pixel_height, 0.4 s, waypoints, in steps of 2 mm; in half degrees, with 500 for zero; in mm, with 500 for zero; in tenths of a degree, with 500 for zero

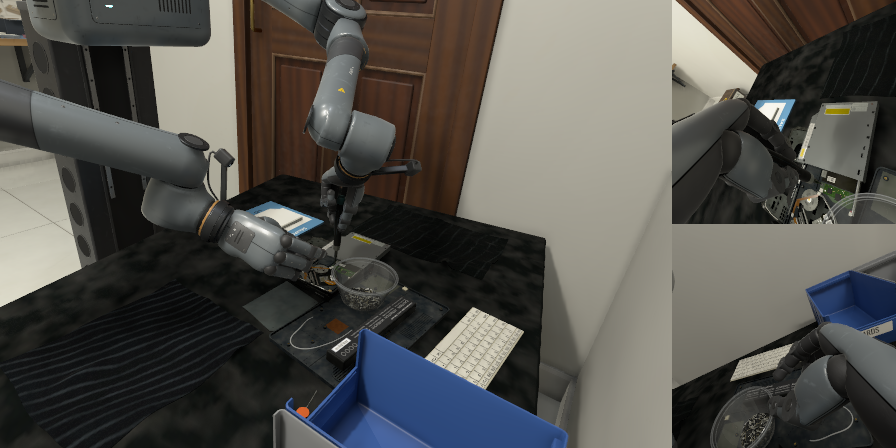R -17 323 556, 72 50 48, 56 -1 -83, 8, tips 16 29 123, 25 64 125, 6 44 75, -13 40 67. L 34 340 715, -8 100 3, 26 5 -96, 7, tips 16 -34 123, 24 -57 124, 6 -59 124, -14 -43 56. Base. Camera 960, 3 44 90, 100 -7 0

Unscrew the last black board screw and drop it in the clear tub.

R310251319500500500500t500500501i500499500m500500500r500500500 L340220310500500500493t505465483i499519492m500519490r500500500 B500500500
